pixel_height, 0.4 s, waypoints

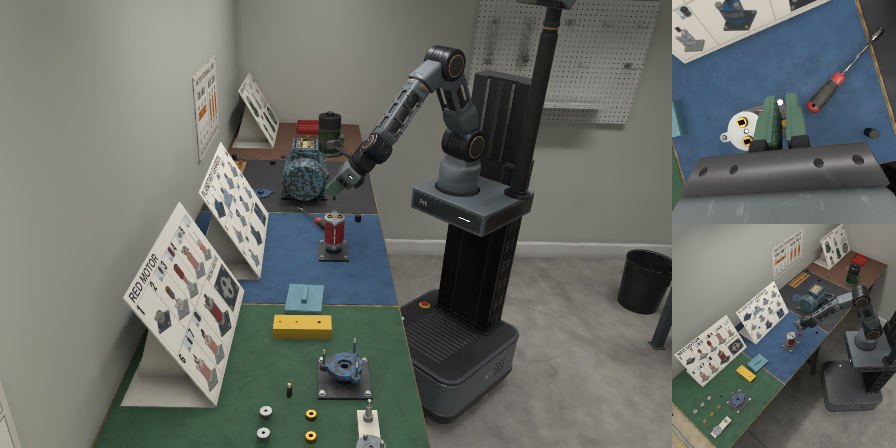R 14 657 1546, -66 75 9, 13 0 99, 9. Base. Camera 840, 2 45 89, 100 -4 0

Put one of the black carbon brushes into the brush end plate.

R327198181500484500491 B500500500
